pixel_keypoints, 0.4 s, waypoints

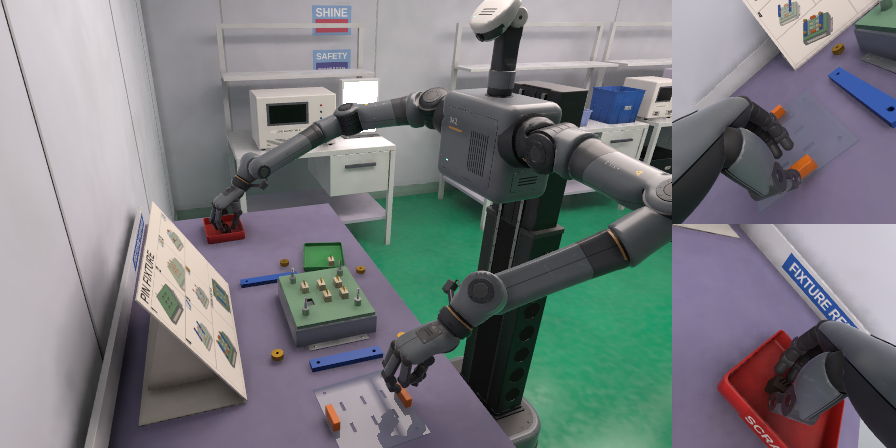R -357 9 1479, -5 91 42, -83 20 -53, 23, tips 17 28 123, 25 67 124, 6 67 124, -13 41 60. L 128 291 835, -13 91 39, 95 -1 33, 24, tips 17 -27 124, 25 -67 124, 6 -67 124, -13 -41 66. Camera 1521, 0 -90 -43

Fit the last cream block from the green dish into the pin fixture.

R390449498399498500383502496t500499500i500501500m500500500r500499505 L581652500580729501556733499t500500500i500500500m500500500r500500500
